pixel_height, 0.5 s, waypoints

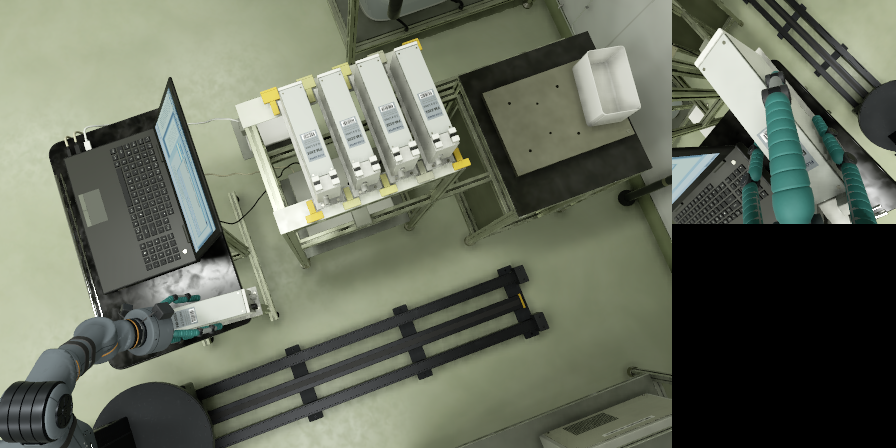R -328 1380 -5, 49 86 13, 27 -1 -96, 94. Base. Camera 1610, 0 99 17, 100 0 0

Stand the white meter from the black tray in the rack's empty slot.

R200319230500500500474
